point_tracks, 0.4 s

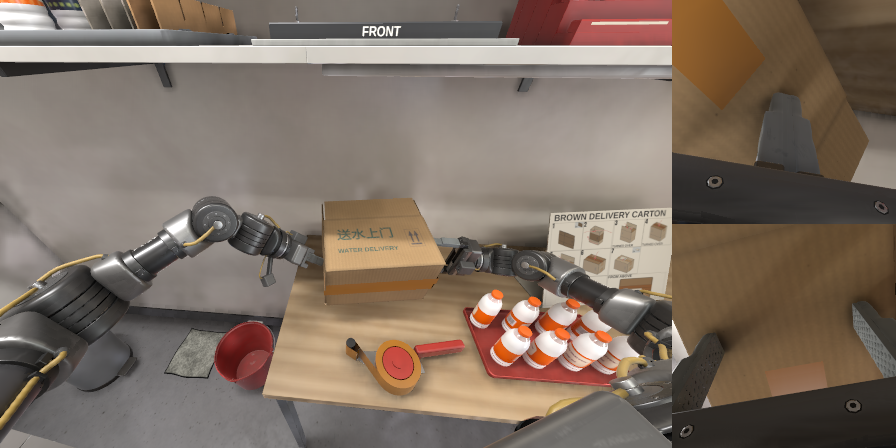R 256 86 649, -100 -9 3, -4 70 71, 100. L -48 100 632, 64 38 67, -65 -20 73, 0. Base. Head -17 38. Camera 661, 0 -79 -61
0: (469.5, 257.6, 0.646)
1: (433.7, 239.7, 0.606)
2: (419.8, 265.9, 0.691)
10: (282.8, 245.8, 0.552)
11: (315.3, 258.6, 0.639)
12: (319.7, 260.9, 0.625)
base: (0.000, 0.000, 0.000)
head: (-0.300, 0.659)

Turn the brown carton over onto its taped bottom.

0: (460.2, 251.6, 0.660)
1: (430.8, 252.4, 0.588)
2: (411.1, 255.4, 0.705)
10: (280.7, 248.8, 0.543)
11: (314.1, 260.9, 0.631)
12: (318.6, 263.2, 0.616)
